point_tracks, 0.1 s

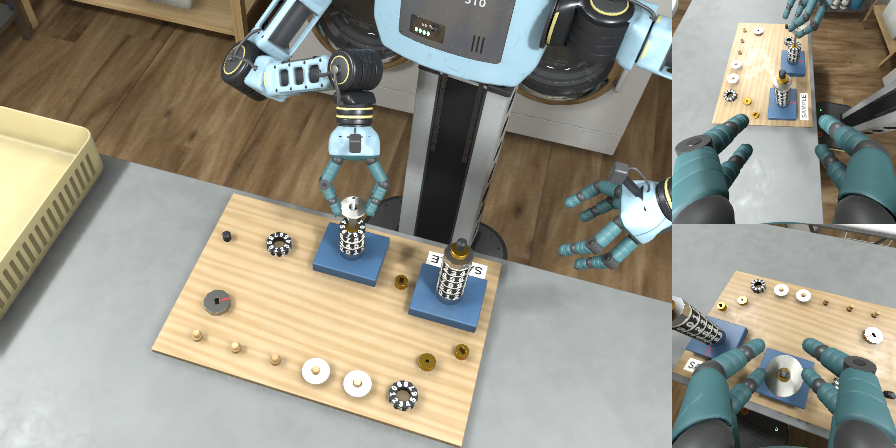R 29 -30 1175, -1 98 22, -100 -1 0, 38, tips 19 -27 131, 19 27 131, -19 27 131, -19 -28 131. L 351 11 1023, -63 30 72, 28 -77 57, 72, tips 19 44 131, 19 -44 131, -19 -44 131, -19 44 131. Camera 1111, 0 -59 -81
0: (353.4, 132.3, 1.148)
1: (369.9, 204.8, 1.175)
2: (335.1, 204.6, 1.175)
3: (0.019, -0.027, 0.131)
4: (0.019, 0.027, 0.131)
5: (-0.019, 0.027, 0.131)
6: (-0.019, -0.028, 0.131)
10: (656.4, 204.2, 0.937)
11: (580.0, 206.5, 1.050)
12: (574.5, 256.1, 0.997)
13: (0.019, 0.044, 0.131)
14: (0.019, -0.044, 0.131)
15: (-0.019, -0.044, 0.131)
16: (-0.019, 0.044, 0.131)

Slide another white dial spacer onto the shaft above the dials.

0: (353.0, 133.1, 1.149)
1: (369.6, 205.6, 1.176)
2: (334.8, 205.4, 1.176)
4: (0.019, 0.027, 0.132)
5: (-0.019, 0.021, 0.129)
6: (-0.019, -0.021, 0.130)
10: (656.4, 204.3, 0.937)
11: (580.0, 206.6, 1.049)
12: (574.5, 256.1, 0.997)
14: (0.019, -0.045, 0.131)
